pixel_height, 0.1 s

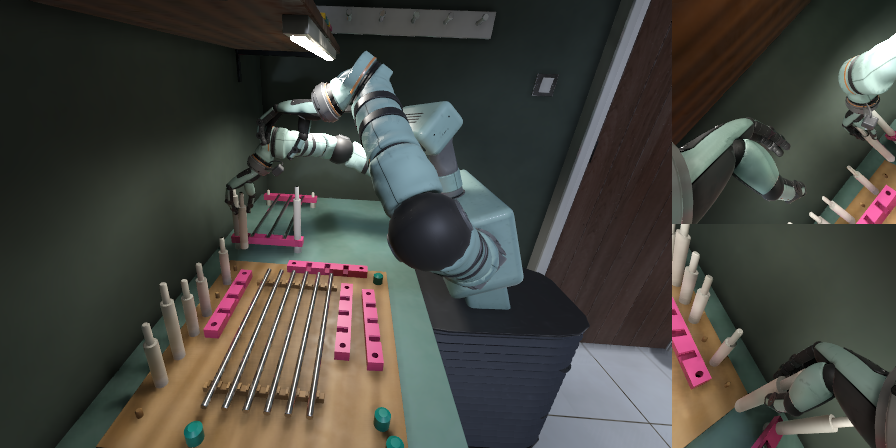R -242 335 784, -1 100 0, -97 -1 -24, 17, tips 13 23 105, 19 54 107, 3 51 106. L -105 126 613, -41 91 11, 88 42 -21, 43, tips 9 -11 104, 18 -67 106, 4 -67 105. Base. Camera 512, 2 42 91, 100 -4 0

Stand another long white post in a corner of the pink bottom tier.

R252199187500508499485t499504499i500500500m500497499 L278145385t500500500i500501500m500500501 B500500500
